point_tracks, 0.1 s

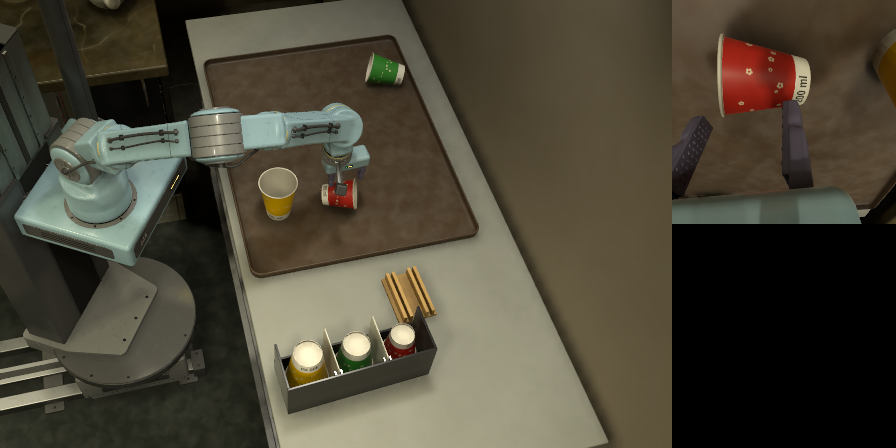R -6 -102 1807, -8 57 82, -94 23 -25, 63. Base. Camera 2335, 5 -58 -82
0: (336.3, 146.4, 1.709)
1: (348.7, 175.8, 1.817)
2: (315.8, 183.4, 1.796)
base: (0.000, 0.000, 0.000)

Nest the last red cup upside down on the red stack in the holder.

0: (333.2, 142.3, 1.708)
1: (348.7, 176.7, 1.807)
2: (313.7, 175.0, 1.806)
